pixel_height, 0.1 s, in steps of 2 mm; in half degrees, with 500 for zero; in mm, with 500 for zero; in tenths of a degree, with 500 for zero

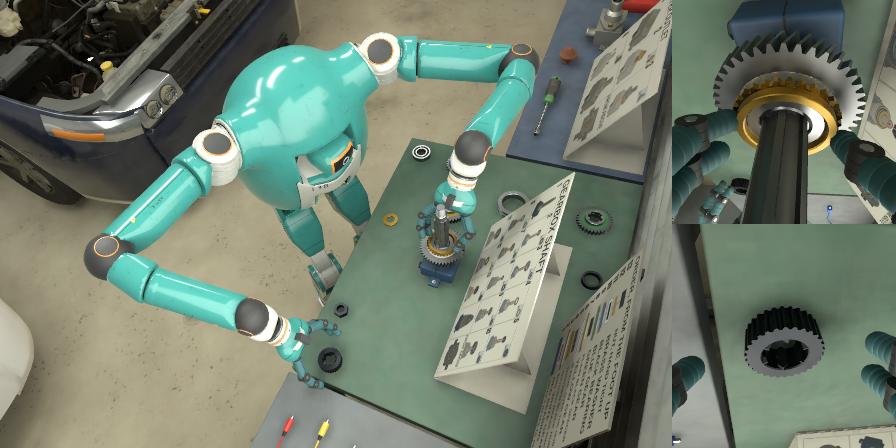R -231 1072 419, 45 89 -4, 27 -9 96, 103, tips 0 -61 146, 12 59 147, -12 59 146. L 57 999 651, -32 89 -33, 80 7 -59, 62, tips 0 39 146, 12 -37 147, -12 -43 147. Base. Camera 1907, -15 80 58, 98 19 0

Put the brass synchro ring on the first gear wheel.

R328358412500500500486t500505500i500488500m500487500 L441240451500500500485t500490499i500516498m500500499 B500500500
